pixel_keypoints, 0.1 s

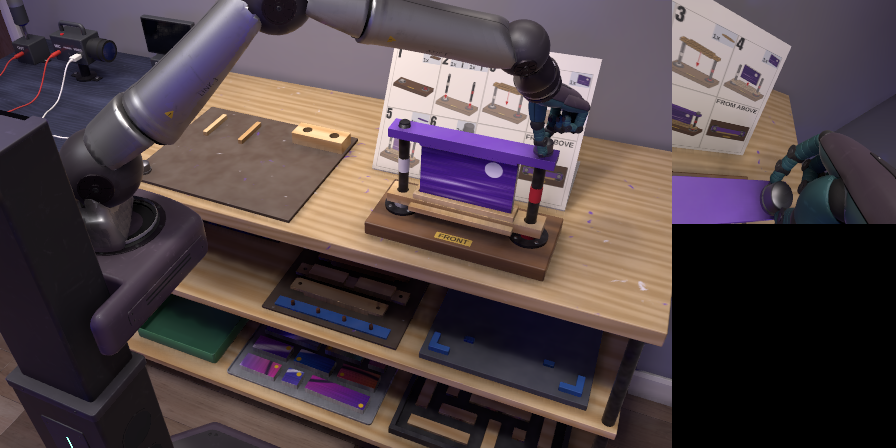R 351 -137 1114, 5 78 63, 81 -40 43, 9, tips 4 29 125, 25 61 125, 7 45 69, -10 42 62, -22 41 55. Base. Camera 847, -4 -78 -63

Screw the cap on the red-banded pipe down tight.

R718279500703380502710373498t513512496i493489496m500500499r500500500l500500500 B500500500
